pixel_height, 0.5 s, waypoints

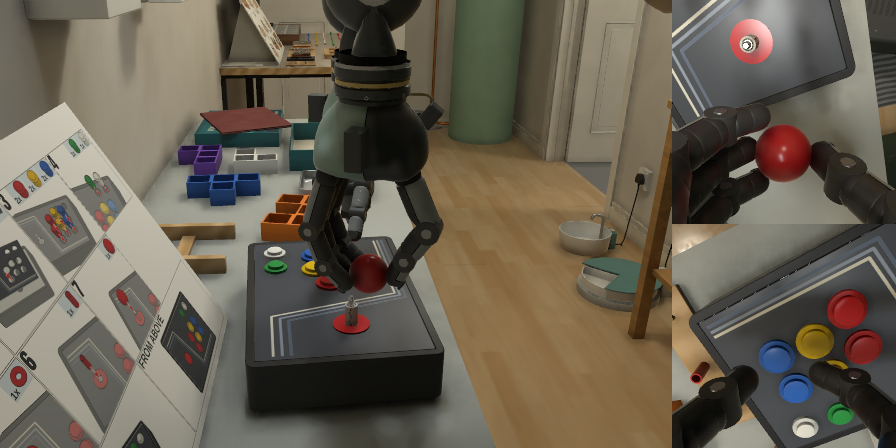R 25 277 721, 1 100 0, -28 0 -96, 30, tips 0 -25 145, 23 103 129, 0 23 147, -23 103 129. L 28 251 508, 0 100 -1, 95 0 -31, 29, tips 0 24 145, 23 -17 146, 0 -23 147, -23 -16 146. Base. Camera 404, 0 38 92, 100 1 0

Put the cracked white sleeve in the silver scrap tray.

R357205127500502500501t500500500i500500500m500500500r500500500 L369264154500501500485t500495499i500500500m500509498r500500500 B500500644
